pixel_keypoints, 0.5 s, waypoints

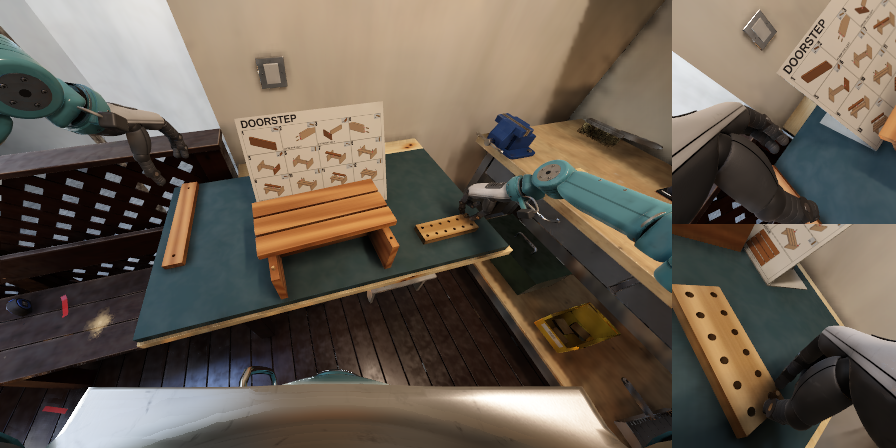R 405 -31 685, 0 62 79, -64 -60 48, 7, tips 15 31 124, 15 63 126, 6 43 74. L -338 -121 457, 0 62 78, -5 78 -62, 72, tips 15 -3 124, 21 -90 125, 4 -90 125. Base. Head 0 52. Camera 579, 0 -62 -78

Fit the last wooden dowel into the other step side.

R651439500633486503627481497t500505500i501491500m500500500 L292319501324430505346392497t500500500i500500500m500500500 B500500500 E500499
